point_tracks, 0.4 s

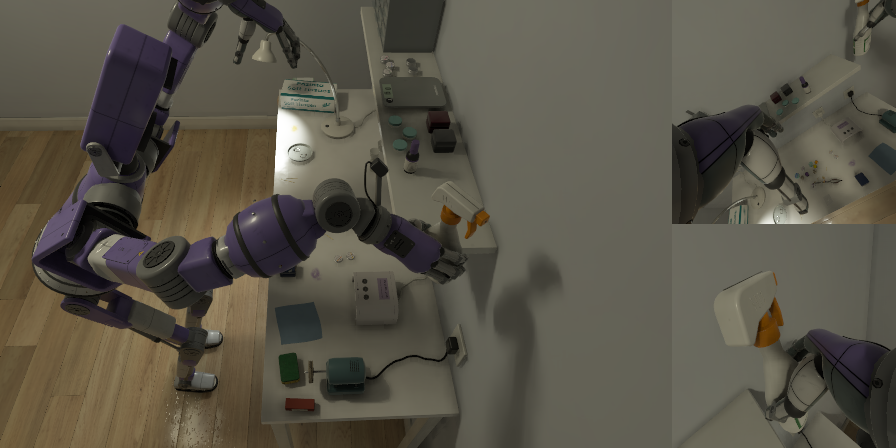R 188 35 772, 62 3 79, 58 65 -48, 71, tips 15 4 124, 22 89 125, 4 92 125, -13 88 122. L -149 -347 928, -8 61 79, -100 -1 -9, 96, tips 15 12 123, 21 -106 124, 4 -106 125, -13 -107 122. Camera 1194, 3 -61 -79
0: (408.9, 242.8, 0.678)
1: (424.2, 225.6, 0.794)
2: (460.4, 260.7, 0.750)
3: (0.015, 0.004, 0.124)
4: (0.022, 0.089, 0.125)
5: (0.004, 0.092, 0.125)
6: (-0.013, 0.088, 0.122)
10: (262.0, 2.1, 0.834)
11: (237.0, 58.0, 0.923)
12: (292.3, 60.6, 0.933)
13: (0.015, 0.012, 0.123)
14: (0.021, -0.106, 0.124)
15: (0.004, -0.106, 0.125)
16: (-0.013, -0.107, 0.122)

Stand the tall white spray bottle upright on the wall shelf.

0: (421.4, 187.4, 0.710)
1: (435.6, 180.6, 0.823)
2: (466.1, 205.6, 0.787)
3: (0.018, 0.048, 0.116)
4: (0.020, 0.063, 0.122)
5: (0.004, 0.078, 0.123)
6: (-0.012, 0.081, 0.121)
10: (262.0, 2.1, 0.834)
11: (237.1, 58.0, 0.923)
12: (292.3, 60.6, 0.934)
